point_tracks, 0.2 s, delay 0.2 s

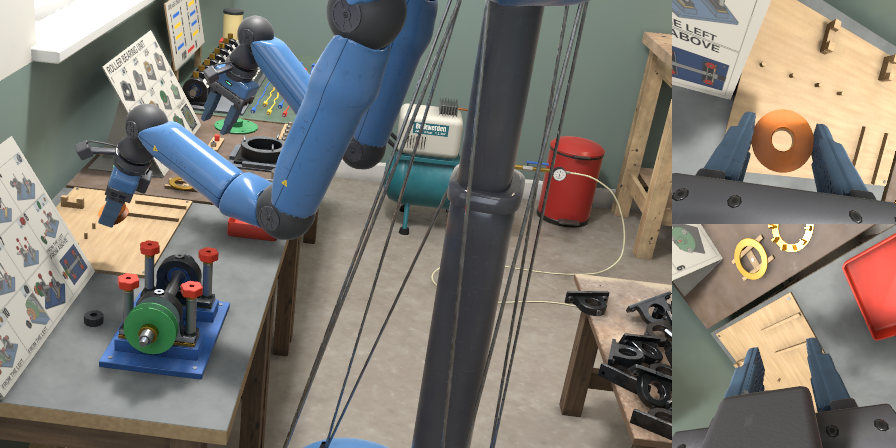R -261 -225 1947, -43 75 51, 79 58 -19, 44. L -435 -30 1713, -44 66 61, 1 -68 73, 55. Base. Camera 832, 9 -91 -41
0: (236.2, 74.9, 1.886)
1: (204.9, 112.4, 1.953)
2: (227.3, 128.6, 1.941)
10: (128.4, 164.4, 1.640)
11: (113.5, 195.0, 1.741)
12: (105.8, 220.7, 1.686)
base: (0.000, 0.000, 0.000)

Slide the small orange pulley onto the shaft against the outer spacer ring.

0: (236.2, 74.8, 1.886)
1: (204.9, 112.4, 1.953)
2: (227.3, 128.6, 1.941)
10: (128.4, 164.4, 1.639)
11: (113.0, 196.6, 1.736)
12: (106.3, 218.9, 1.689)
base: (-0.027, 0.096, -0.001)
